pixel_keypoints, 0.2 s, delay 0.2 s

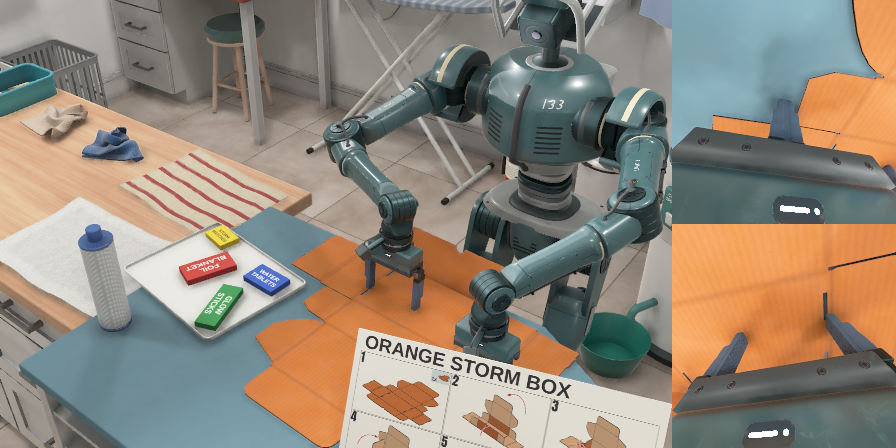R 120 145 1704, -1 86 51, -76 -34 56, 110. L 272 289 1485, 3 83 55, -73 -36 58, 0. Base. Camera 1086, -4 -83 -55

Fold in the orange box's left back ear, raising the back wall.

R558542507580631509530592508 L641646502630714504641724502 B500500500
